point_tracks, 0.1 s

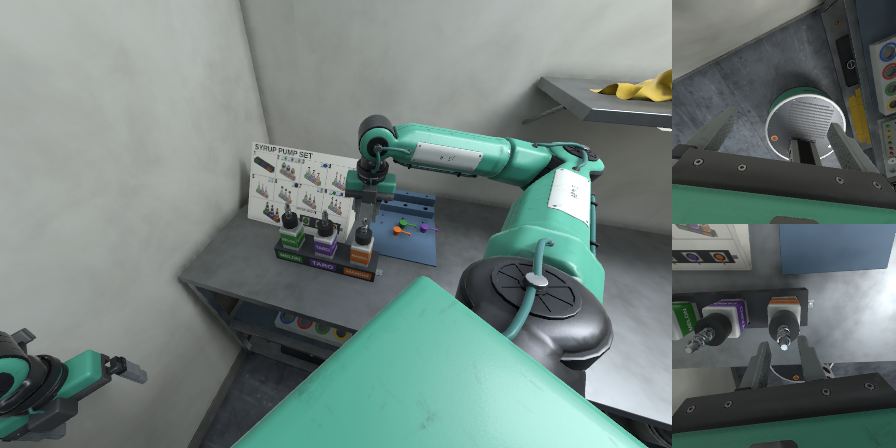R 79 -21 589, 0 72 70, 99 11 -11, 33. L -424 321 405, 0 72 70, 77 -44 46, 110. Base. Head -40 44. Camera 633, 0 -72 -70
0: (370.2, 175.7, 0.505)
1: (355.0, 214.0, 0.592)
2: (375.2, 216.1, 0.586)
10: (39.6, 387.1, 0.321)
11: (142.4, 373.8, 0.434)
12: (51.9, 432.1, 0.375)
base: (0.000, 0.000, 0.000)
head: (-0.690, 0.771)

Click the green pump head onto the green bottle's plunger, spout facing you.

0: (376.7, 165.3, 0.508)
1: (360.6, 205.7, 0.593)
2: (380.8, 206.2, 0.591)
10: (39.9, 387.1, 0.321)
11: (142.5, 373.9, 0.435)
12: (52.1, 432.2, 0.375)
